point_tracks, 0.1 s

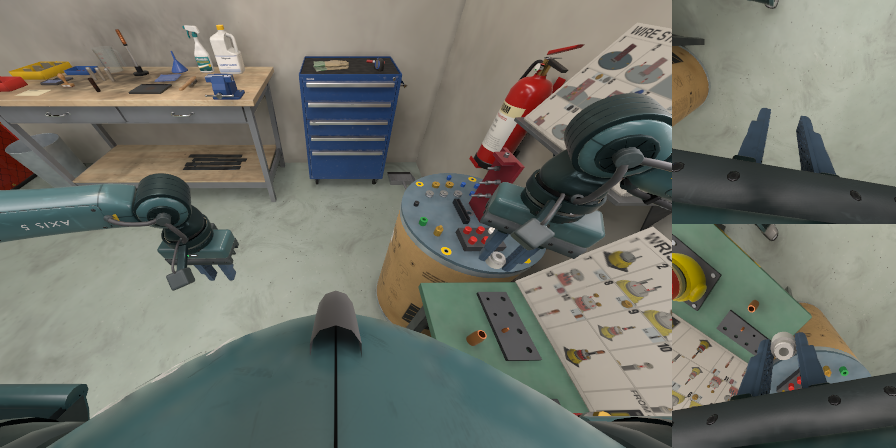R 266 55 369, 1 66 75, -83 -42 38, 25. L -242 105 473, 0 66 75, -100 1 -1, 30. Base. Head 0 49. Camera 644, 0 -66 -75
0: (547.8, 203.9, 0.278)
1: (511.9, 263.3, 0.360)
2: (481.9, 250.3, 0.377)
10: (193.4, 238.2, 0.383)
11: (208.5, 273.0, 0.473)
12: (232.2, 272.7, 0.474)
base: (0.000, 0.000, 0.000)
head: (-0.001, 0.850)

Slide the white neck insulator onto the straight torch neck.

0: (548.9, 204.1, 0.279)
1: (504.0, 259.6, 0.365)
2: (490.7, 253.8, 0.373)
10: (194.2, 237.9, 0.383)
11: (209.0, 272.8, 0.473)
12: (232.7, 272.5, 0.473)
base: (0.001, -0.001, -0.013)
head: (-0.002, 0.849)
